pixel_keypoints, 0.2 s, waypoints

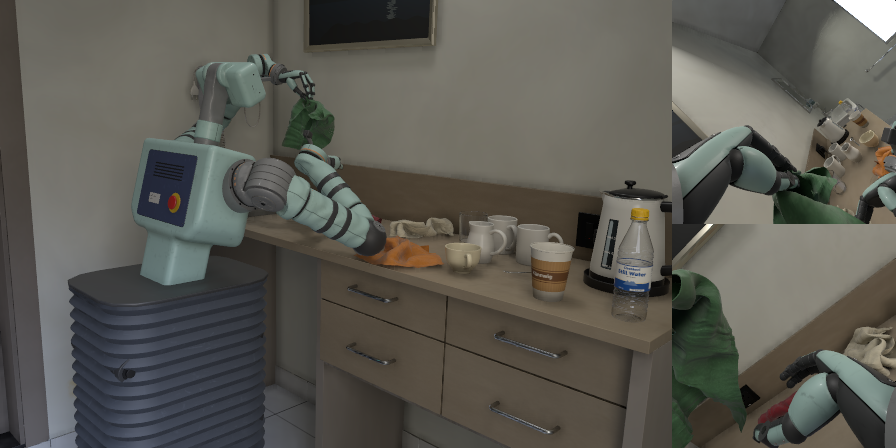R -40 -187 1942, -36 -5 93, 93 8 36, 57, tips 13 5 104, 18 74 105, 3 74 105. L -85 -382 1922, 50 86 -8, -74 47 47, 0, tips 11 -34 105, 15 -44 106, 3 -43 105. Base. Camera 1259, 2 -98 -20

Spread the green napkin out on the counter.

R500402501475404502496407500t500500500i500500500m500500500 L452260500t503481493i501512495m501505497 B500500500
